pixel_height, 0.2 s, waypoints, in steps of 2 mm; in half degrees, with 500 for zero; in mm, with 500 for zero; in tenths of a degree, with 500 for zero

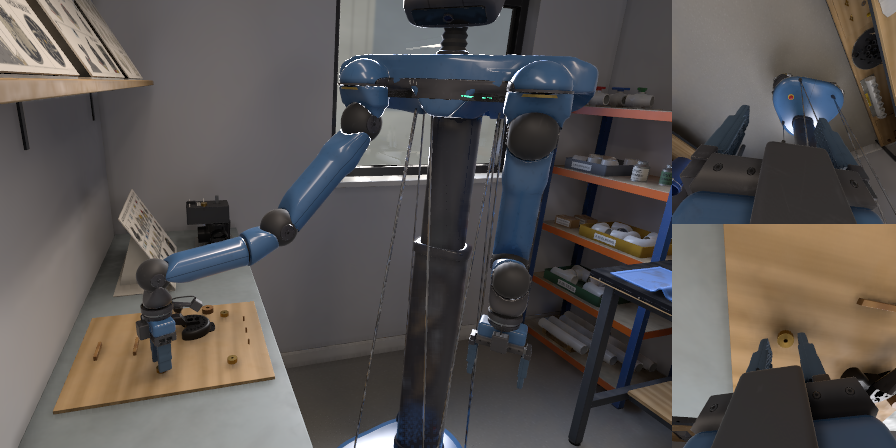R -392 640 901, -1 100 0, -62 -1 79, 39. L 374 587 823, 0 100 0, -89 0 45, 94. Base. Camera 1541, 1 30 95, 100 -4 0

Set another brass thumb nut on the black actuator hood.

R161364443499500499500 L494372477 B500500500
